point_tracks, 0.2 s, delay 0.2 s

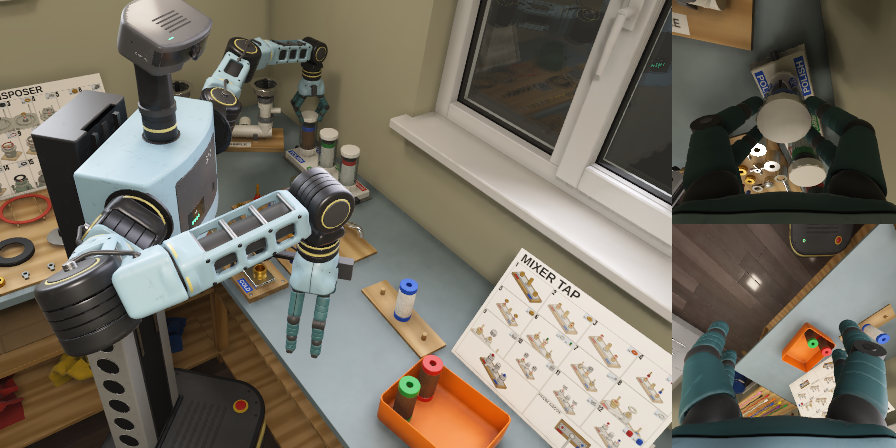R -37 140 874, -8 78 63, 17 -61 77, 112, tips 19 -66 131, 19 66 131, -19 66 131, -19 -66 131. L -87 -356 1840, -8 78 63, 96 -11 26, 42, tips 19 29 130, 19 -29 130, -19 -30 131, -19 29 131. Base. Camera 1061, 8 -77 -63
0: (316.0, 255.7, 0.799)
1: (302.1, 345.6, 0.823)
2: (319.6, 283.4, 0.925)
3: (0.019, -0.066, 0.131)
4: (0.019, 0.066, 0.131)
5: (-0.019, 0.066, 0.131)
6: (-0.019, -0.066, 0.131)
10: (310.3, 80.3, 1.765)
11: (317.5, 114.0, 1.848)
12: (299.2, 115.0, 1.832)
13: (0.019, 0.029, 0.130)
14: (0.019, -0.029, 0.130)
15: (-0.019, -0.030, 0.131)
16: (-0.019, 0.029, 0.131)
base: (0.000, 0.000, 0.000)

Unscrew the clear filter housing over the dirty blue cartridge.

0: (316.1, 256.0, 0.798)
1: (302.3, 345.9, 0.823)
2: (319.8, 283.7, 0.925)
10: (310.2, 80.0, 1.764)
11: (319.0, 113.7, 1.848)
12: (297.6, 114.9, 1.830)
13: (0.020, 0.035, 0.130)
14: (0.019, -0.035, 0.130)
15: (-0.019, -0.036, 0.131)
16: (-0.019, 0.036, 0.131)
